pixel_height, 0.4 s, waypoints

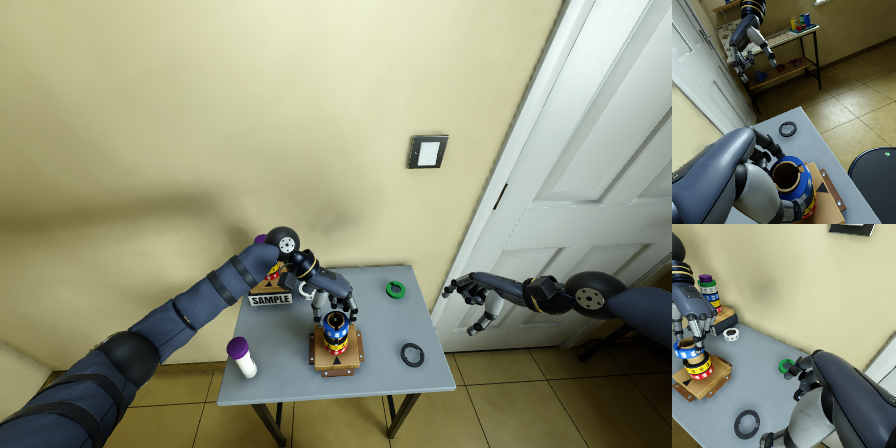R 266 499 304, -48 87 -13, -26 0 96, 51, tips 15 2 124, 15 91 126, 6 44 75, -10 41 66, -22 39 59. L 0 552 309, 3 94 -33, -100 1 -7, 35, tips 16 -13 125, 15 -81 126, 6 -45 63, -10 -43 56, -22 -41 51. Base. Camera 685, 0 64 77, 100 0 0

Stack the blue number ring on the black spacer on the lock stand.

R458309186500500500499t500500500i500499500m500500500r500500499l500500500 L335319132470501498485t501487499i501512499m500500500r500500500l500500500 B500500500
